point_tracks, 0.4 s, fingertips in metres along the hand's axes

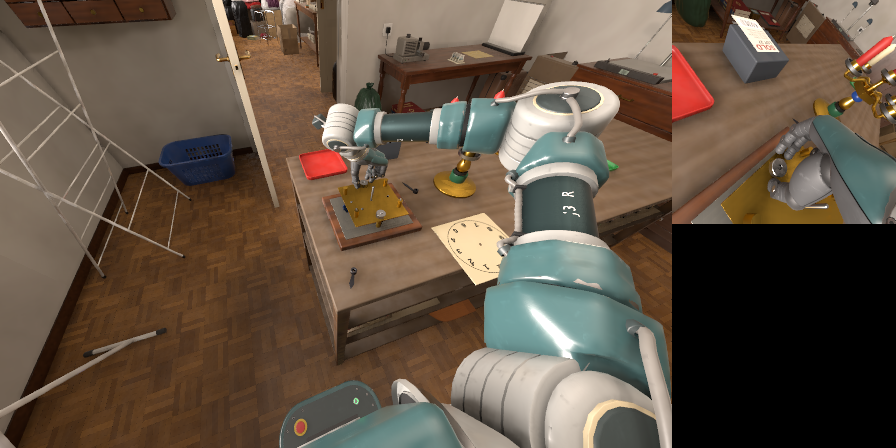R 81 -126 650, 0 64 77, 76 -50 42, 33, tips 15 23 124, 24 70 125, 6 71 125, -10 40 66, -21 39 60. Base. Head -20 50. Camera 1353, 0 -64 -77
0: (367.5, 141.7, 0.558)
1: (356.3, 183.6, 0.639)
2: (369.1, 176.0, 0.661)
3 thumb: (0.015, 0.023, 0.124)
4 index: (0.024, 0.070, 0.125)
5 middle: (0.006, 0.071, 0.125)
6 ring: (-0.010, 0.040, 0.066)
7 little: (-0.021, 0.039, 0.060)
base: (0.000, 0.000, 0.000)
head: (-0.348, 0.874)

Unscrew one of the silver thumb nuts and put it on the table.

0: (367.0, 142.2, 0.560)
1: (353.6, 179.3, 0.654)
2: (371.8, 181.0, 0.649)
5 middle: (0.007, 0.071, 0.125)
6 ring: (-0.010, 0.041, 0.066)
7 little: (-0.022, 0.039, 0.059)
